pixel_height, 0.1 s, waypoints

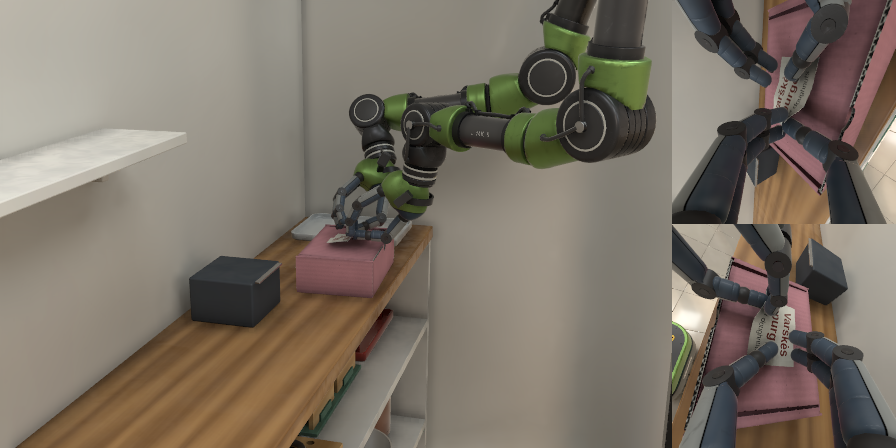R 22 442 1549, -47 62 -63, -85 -50 15, 12, tips 0 -15 145, 12 14 147, -12 14 147. L 33 438 1487, -74 63 22, 62 77 -14, 0, tips 0 7 143, 12 -4 146, -12 -5 146. Base. Camera 534, 0 28 96, 100 1 0

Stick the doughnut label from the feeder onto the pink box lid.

R349226085500501499501t500500500i500500500m500500500 L356229097t500478488i500524485m500523487 B500500500
